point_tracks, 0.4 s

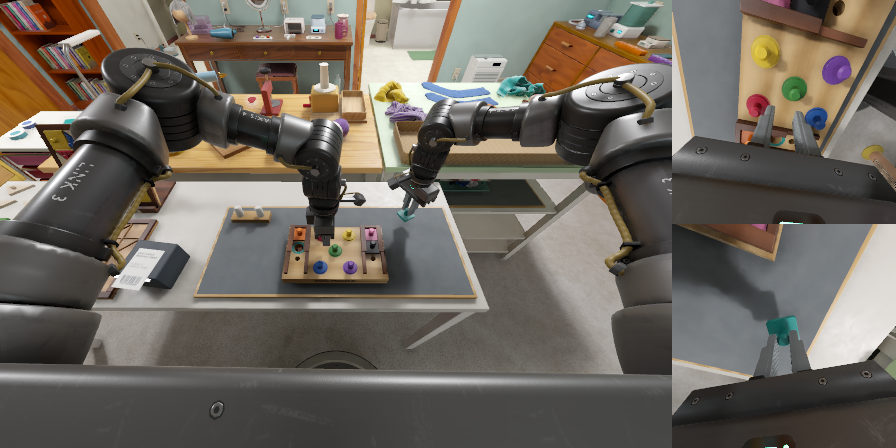R 230 -48 710, 0 60 80, -51 -69 51, 16. L -27 36 626, 0 60 80, 0 80 -60, 26. Base. Head 1 53. Camera 623, 0 -60 -80
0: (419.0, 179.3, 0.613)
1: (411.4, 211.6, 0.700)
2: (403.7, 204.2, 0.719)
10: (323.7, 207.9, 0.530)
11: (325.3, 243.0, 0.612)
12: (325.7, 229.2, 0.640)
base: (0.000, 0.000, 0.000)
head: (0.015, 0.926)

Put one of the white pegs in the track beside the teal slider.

0: (395.2, 183.6, 0.554)
1: (389.1, 217.8, 0.642)
2: (383.8, 210.7, 0.658)
10: (294.5, 195.8, 0.545)
11: (299.7, 233.3, 0.623)
12: (301.6, 217.4, 0.657)
